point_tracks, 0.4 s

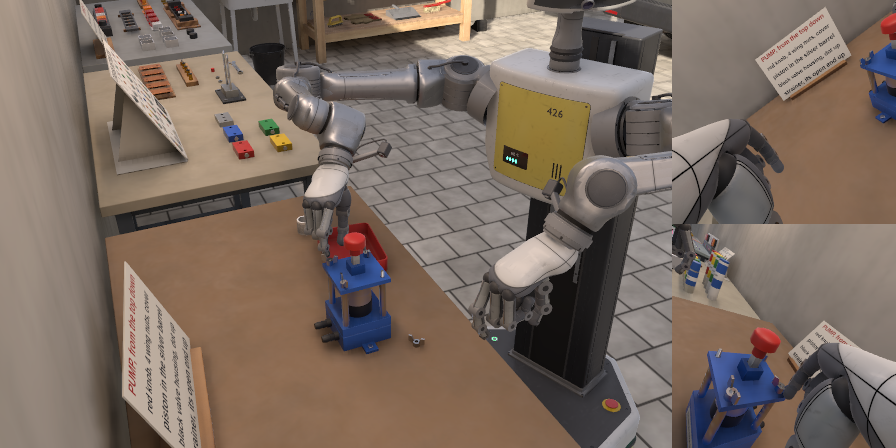R -3 41 1206, 7 97 25, -41 25 -87, 40, tips 12 11 130, 16 86 131, 7 47 80, -11 44 71. L 246 143 942, 5 86 51, 93 -22 29, 41, tips 13 -11 130, 17 -90 131, 7 -47 80, -11 -43 71. Camera 785, -5 -86 -51
0: (328.4, 180.6, 1.176)
1: (339.9, 240.8, 1.232)
2: (326.3, 250.1, 1.180)
3: (0.012, 0.011, 0.130)
4: (0.016, 0.086, 0.131)
5: (0.007, 0.047, 0.080)
6: (-0.011, 0.044, 0.071)
10: (515.6, 253.0, 0.882)
11: (526.0, 317.9, 0.951)
12: (489.2, 329.4, 0.934)
13: (0.013, -0.011, 0.130)
14: (0.017, -0.090, 0.131)
15: (0.007, -0.047, 0.080)
16: (-0.011, -0.043, 0.071)

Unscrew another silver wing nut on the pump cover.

0: (325.9, 183.3, 1.165)
1: (338.0, 243.6, 1.222)
2: (323.3, 253.7, 1.167)
3: (0.013, 0.011, 0.130)
4: (0.015, 0.094, 0.131)
10: (515.3, 253.2, 0.882)
11: (525.7, 318.1, 0.951)
12: (488.9, 329.5, 0.934)
13: (0.012, -0.011, 0.130)
14: (0.016, -0.090, 0.131)
15: (0.007, -0.047, 0.079)
16: (-0.011, -0.044, 0.071)
